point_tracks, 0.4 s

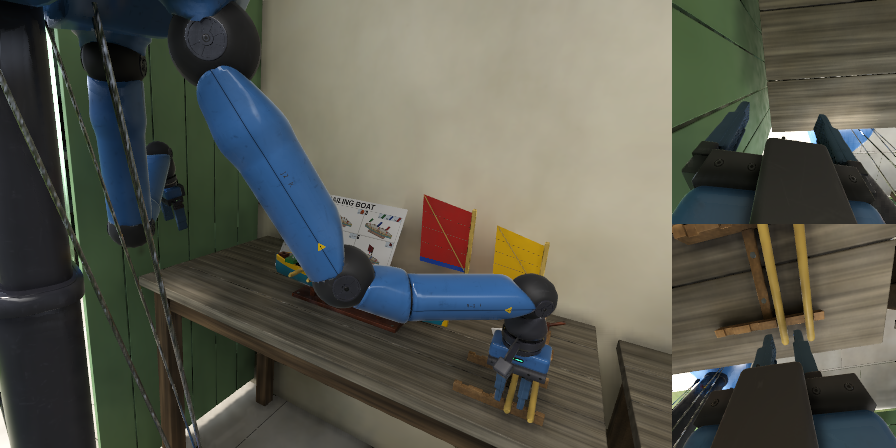R 330 324 731, 2 92 40, 85 19 -49, 28. L -520 -10 1251, 4 89 45, 69 30 -65, 94. Base. Camera 529, 7 -96 -26
0: (520.1, 344.3, 0.683)
1: (495.9, 389.2, 0.743)
2: (523.0, 399.6, 0.720)
10: (165.6, 185.2, 1.197)
11: (182.1, 225.2, 1.214)
12: (167.2, 214.7, 1.289)
base: (0.000, 0.000, 0.000)

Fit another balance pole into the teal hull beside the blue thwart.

0: (517.5, 355.1, 0.689)
1: (493.7, 398.8, 0.749)
2: (520.5, 409.4, 0.725)
10: (165.7, 185.2, 1.197)
11: (182.1, 225.3, 1.214)
12: (167.3, 214.8, 1.288)
